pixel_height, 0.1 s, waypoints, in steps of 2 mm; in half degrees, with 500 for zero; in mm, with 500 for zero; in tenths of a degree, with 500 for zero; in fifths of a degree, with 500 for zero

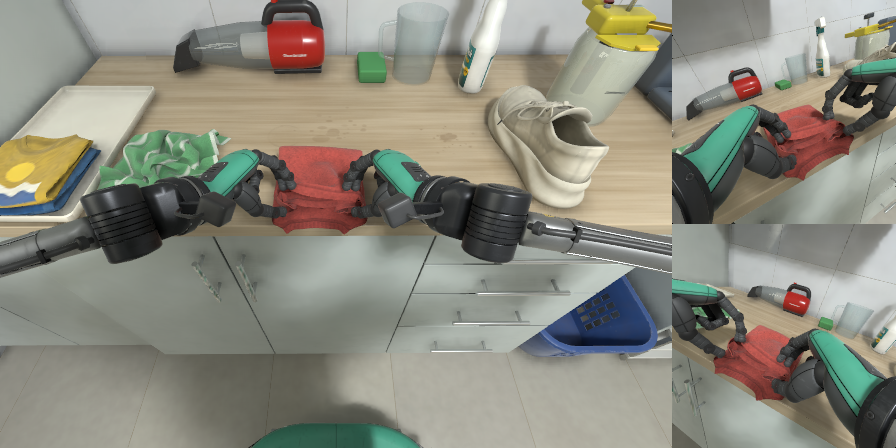R 30 368 332, -50 83 24, -16 -36 92, 26, tips 15 26 125, 23 67 125, 6 68 125, -10 41 66, -21 39 60. L -82 367 332, 51 83 25, -14 36 -92, 28, tips 15 -26 125, 23 -68 125, 6 -68 125, -10 -41 65, -22 -39 60. Base. Head 0 46. Camera 1294, 0 80 61, 100 0 0

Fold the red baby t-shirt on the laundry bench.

R355190466499501500505t500499500i500501500m500501500r500500500l501500499 L281189467499499500505t500502500i500499500m500499500r500500500l500500500 B499500500 E502500
